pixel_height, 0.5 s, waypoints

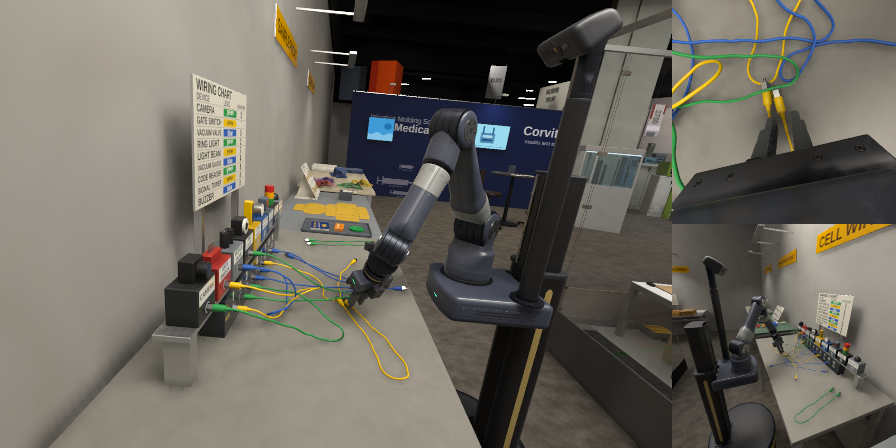R 96 441 846, -26 87 42, 85 0 53, 21. Base. Camera 474, 2 26 97, 100 -9 0

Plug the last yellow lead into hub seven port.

R354304018499500501500 B500500500
